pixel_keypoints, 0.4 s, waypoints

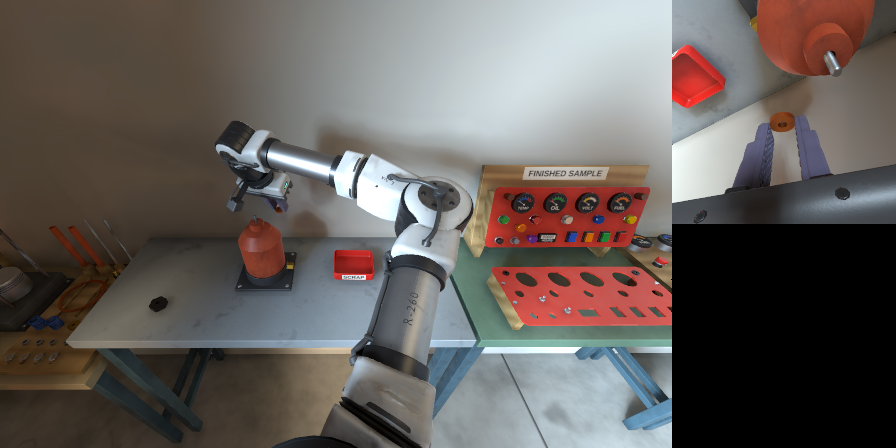R -148 -48 689, 14 44 88, -95 -19 25, 22. Base. Camera 1473, 0 -78 -63

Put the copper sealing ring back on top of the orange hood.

R391427450423473456412469456 B500500500
